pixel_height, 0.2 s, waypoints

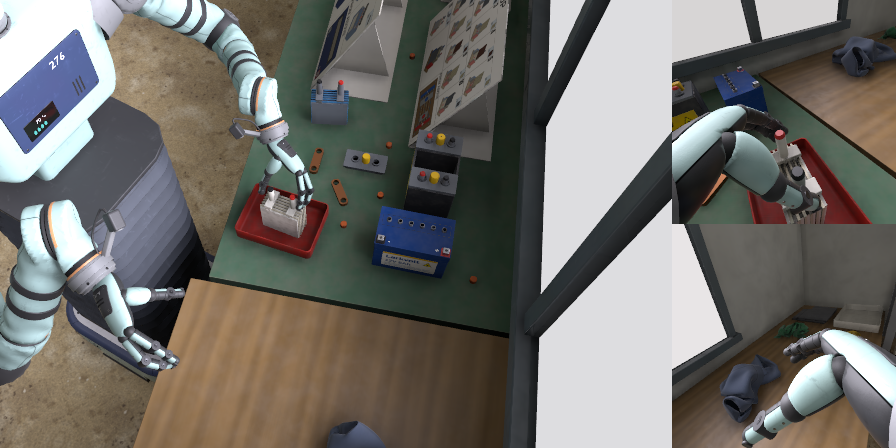R -208 805 287, 79 61 1, 3 -2 -100, 81, tips 13 -10 103, 18 89 104, 3 90 105. L -90 1038 641, -25 81 -54, -93 -3 38, 72, tips 12 3 104, 20 -81 105, 5 -82 105. Base. Camera 1153, 2 87 49, 100 -2 0

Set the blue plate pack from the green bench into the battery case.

R174325348500500500500 L280192127500500500498t500498500i500500500m500501500 B500500500
